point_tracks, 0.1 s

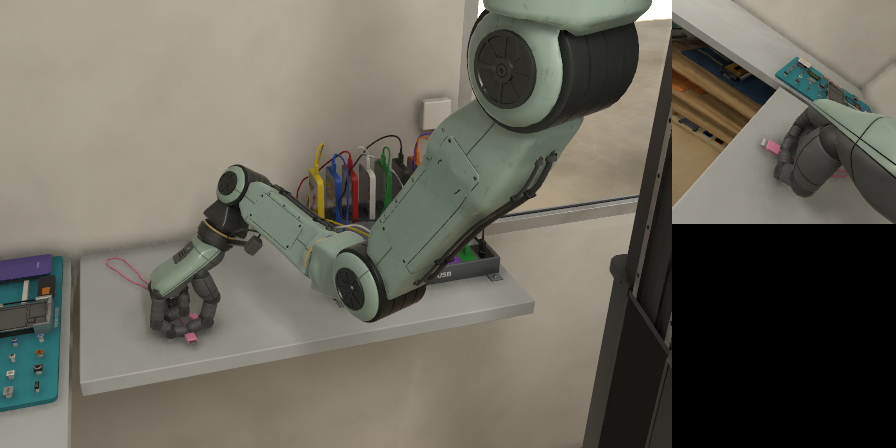R -248 185 1287, 5 93 37, -95 16 -28, 0, tips 23 47 127, 26 62 129, 8 53 79, -13 49 71. Camera 1612, -1 -88 -47
0: (176.6, 268.8, 1.242)
1: (191.5, 333.3, 1.289)
2: (179.4, 335.7, 1.284)
3: (0.023, 0.047, 0.127)
4: (0.026, 0.062, 0.129)
5: (0.008, 0.053, 0.079)
6: (-0.013, 0.049, 0.071)

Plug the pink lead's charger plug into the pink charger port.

0: (176.8, 269.7, 1.243)
1: (191.7, 334.0, 1.290)
2: (179.7, 336.4, 1.284)
3: (0.026, 0.068, 0.115)
4: (0.030, 0.043, 0.116)
5: (0.008, 0.053, 0.076)
6: (-0.013, 0.050, 0.068)
